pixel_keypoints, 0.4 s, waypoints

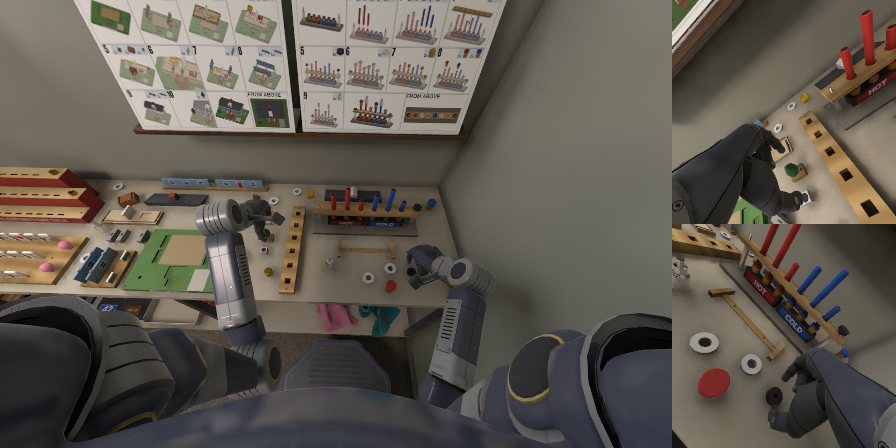R 244 141 705, -1 56 83, -22 -81 54, 28, tips 15 17 124, 15 76 125, 7 44 74, -10 40 66, -22 39 59. L -210 10 676, 0 56 83, -2 83 -56, 39, tips 15 -9 124, 15 -84 126, 6 -43 75, -10 -40 66, -22 -40 59. Base. Camera 700, 0 -56 -83

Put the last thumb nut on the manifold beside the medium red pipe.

R586544528577577528572561520t500505500i500492500m500500500r500500500l500500500 L418466500428518496432489504t500500500m500500499r500500500l500500500 B500500500
